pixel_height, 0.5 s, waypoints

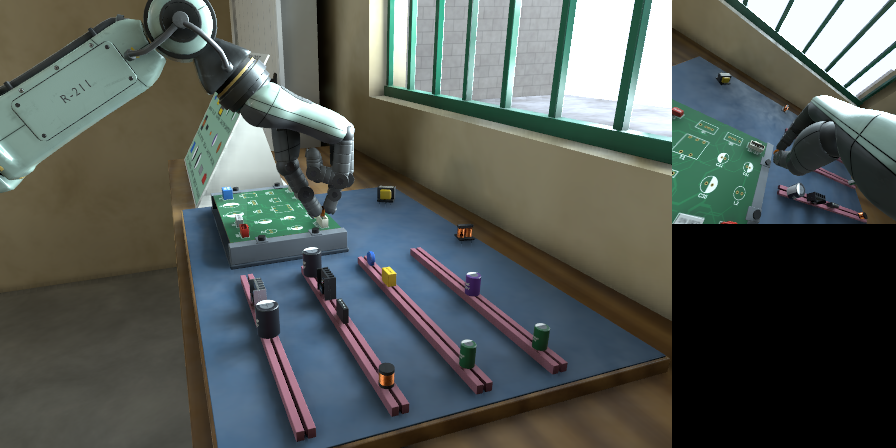R -21 200 614, 11 99 3, 98 -11 16, 0, tips 20 45 149, 22 65 150, 8 54 78, -13 51 69. Base. Camera 291, -1 35 94, 100 2 0

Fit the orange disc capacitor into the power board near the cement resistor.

R267189087501498500500t501505499i500495498m500500500r500500500
